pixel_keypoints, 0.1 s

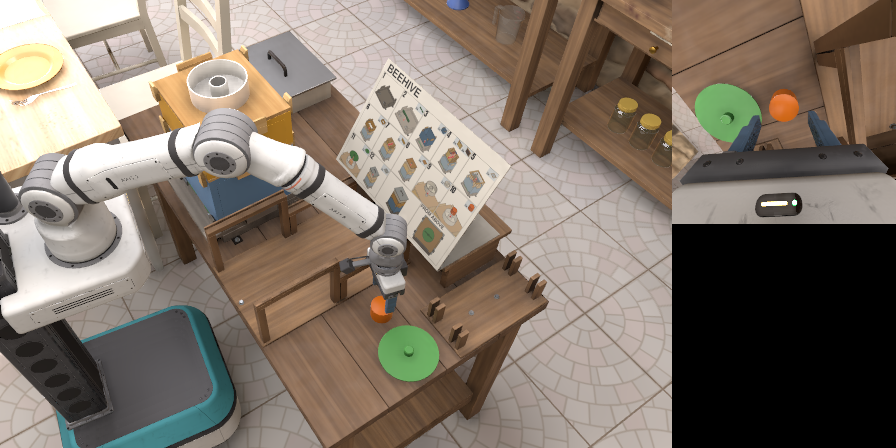R 108 160 1403, 1 61 79, -31 -75 59, 68. Base. Camera 1288, 0 -61 -79

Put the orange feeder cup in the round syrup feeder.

R548569514 B500500500
